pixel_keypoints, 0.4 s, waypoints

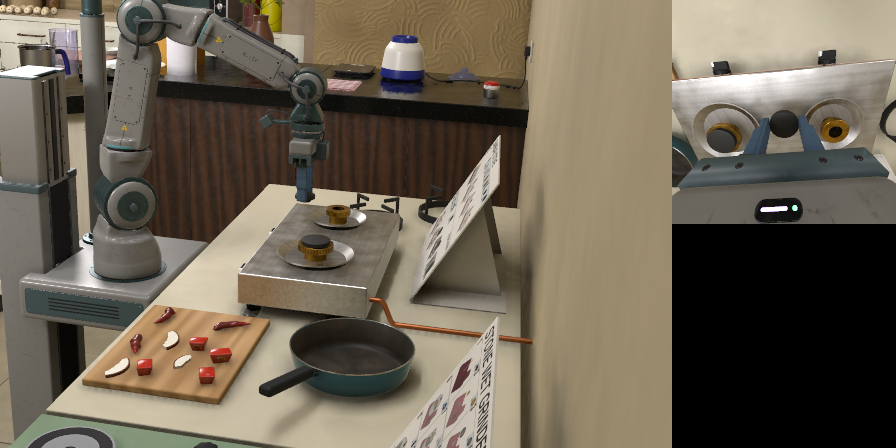R -65 -66 1851, -5 95 31, 20 -30 93, 40. Base. Camera 719, 4 -95 -32

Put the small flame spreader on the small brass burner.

R501376543497460545500451539 B500500500
